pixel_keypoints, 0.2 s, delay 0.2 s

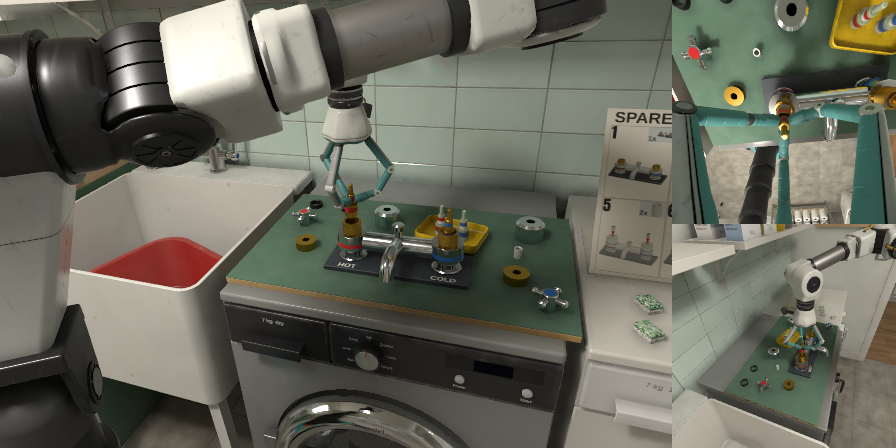R 29 -23 905, 6 87 48, 55 37 -75, 10, tips 0 -12 166, 10 6 167, -9 5 167. Base. Camera 1383, -6 -88 -48

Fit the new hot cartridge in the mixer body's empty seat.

R511398507511484502517491510t500503499i495497498m504498498 B500500500
